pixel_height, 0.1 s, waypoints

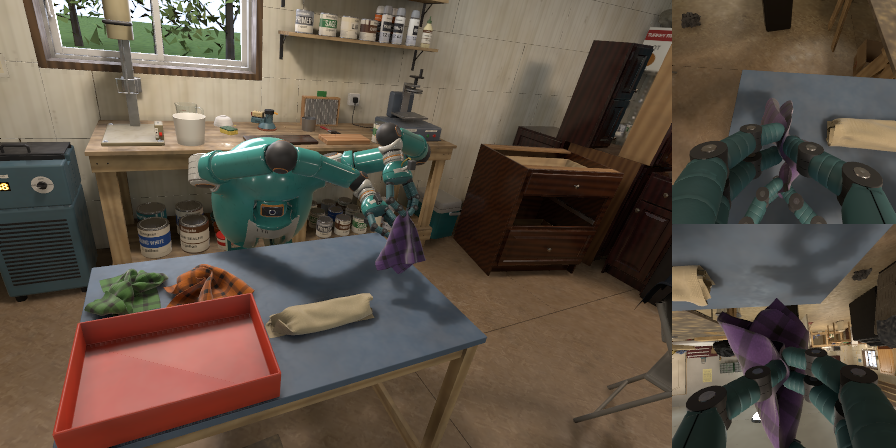R 227 528 986, 44 38 -81, 88 -2 47, 0, tips 0 -6 143, 12 7 144, -12 5 145. L 245 431 947, 27 78 -57, -91 1 -42, 0, tips 0 7 143, 12 -7 145, -12 -8 145. Base. Camera 689, 5 46 89, 99 -11 0

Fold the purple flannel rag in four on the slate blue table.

R391234161496500498500t500516492i500488495m500485493 L404211261498500499500t500483491i500514494m500515493 B500500500
